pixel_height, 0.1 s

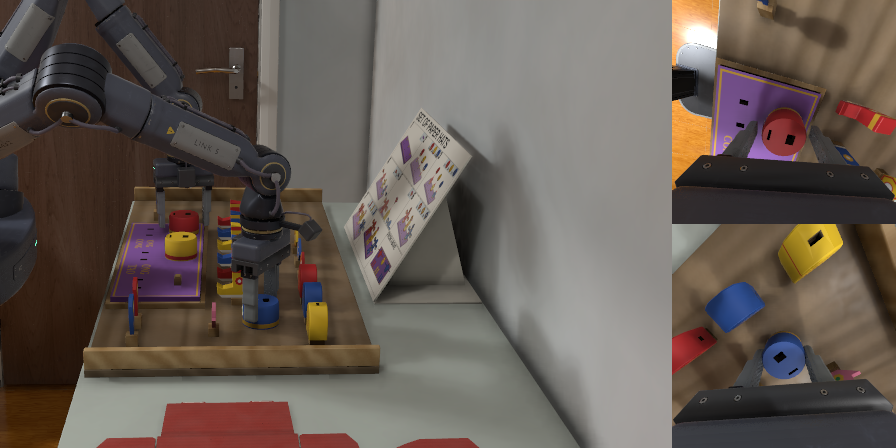R -95 592 1431, 0 100 0, -40 0 -92, 55. L -274 575 1819, 0 100 0, 96 0 29, 74. Base. Camera 631, 1 30 95, 100 -4 0

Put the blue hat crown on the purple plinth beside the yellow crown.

R260301046500500500497 L183215064500500500500 B500500500
